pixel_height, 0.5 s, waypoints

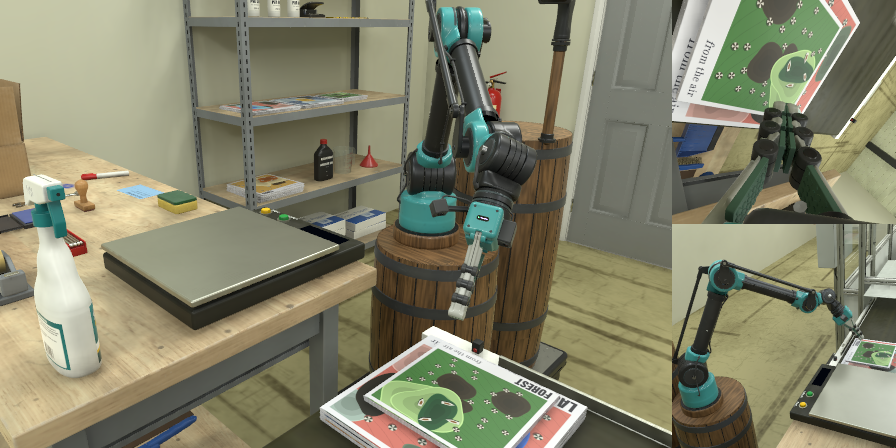R 193 412 737, -34 79 -51, -31 -61 -73, 0. Camera 558, 0 35 94, 100 -1 0

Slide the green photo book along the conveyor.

R460365077496510491500
